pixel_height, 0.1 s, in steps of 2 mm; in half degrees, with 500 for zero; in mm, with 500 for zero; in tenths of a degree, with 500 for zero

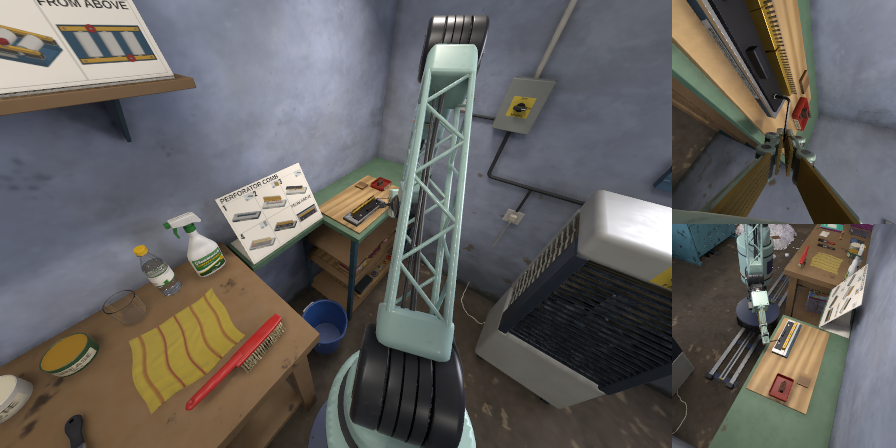R 291 665 976, 7 48 88, 1 -88 48, 4. Base. Camera 1600, 0 65 76, 100 0 0

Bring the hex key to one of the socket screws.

R390198467498502503496 B500500500
